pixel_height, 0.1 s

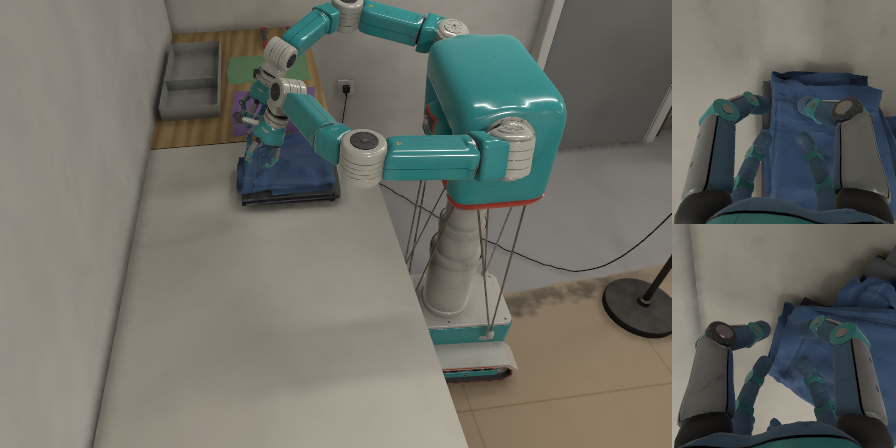R -237 784 1247, -43 90 -11, 85 36 -38, 38, tips 0 -26 123, 26 0 123, 0 26 123, -26 0 123. L -207 787 1080, -44 90 4, -72 -38 57, 38, tips 0 26 123, 26 0 123, 0 -26 123, -25 0 123. Base. Camera 946, 0 69 72, 100 0 0

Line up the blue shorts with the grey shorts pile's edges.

R257118166504496498501t500499500i500500500m500500500r500500500 L261155163505488497501t500501500i500500500m500500500r500500500
